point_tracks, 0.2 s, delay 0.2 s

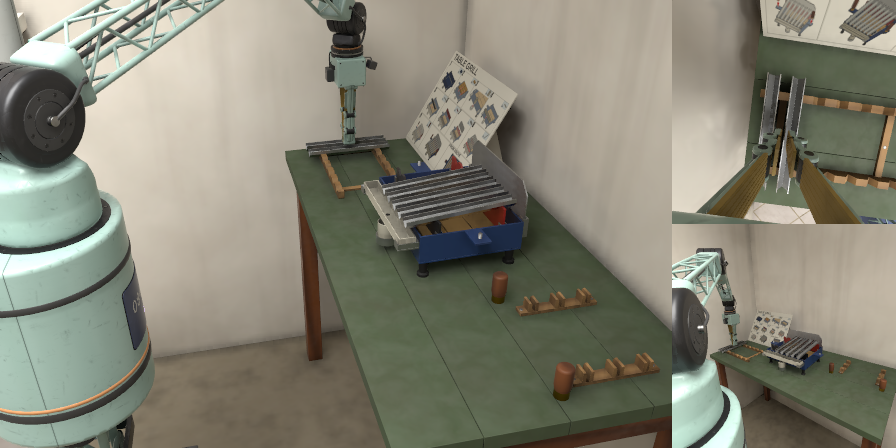R 36 -260 1964, 2 87 49, 20 47 -86, 11. Base. Camera 795, -3 -87 -49
0: (346.8, 94.8, 1.906)
1: (346.2, 132.5, 1.977)
2: (348.5, 136.3, 1.951)
base: (0.000, 0.000, 0.000)

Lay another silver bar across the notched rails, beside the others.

0: (346.8, 99.9, 1.914)
1: (346.3, 137.1, 1.986)
2: (348.6, 141.0, 1.959)
